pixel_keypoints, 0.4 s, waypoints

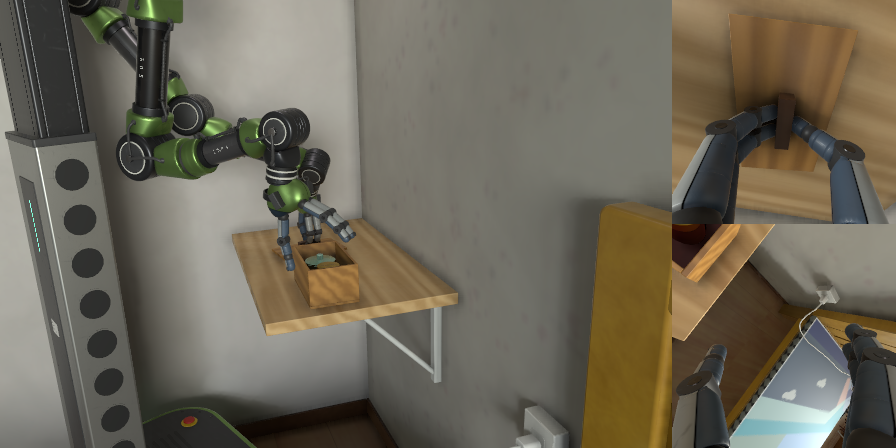R -36 48 1090, 50 87 3, 76 -42 -50, 126, tips 0 -75 146, 12 74 147, -12 74 147. L -76 50 1597, 5 96 28, -45 -23 87, 10, tips 0 14 145, 12 -13 146, -12 -14 146. Base. Camera 515, -5 -96 -27

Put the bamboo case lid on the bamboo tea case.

R449455499453557499509512500i500500500m500500500 L468444492470506490473508495t500481491i500516493m500514494 B500500500
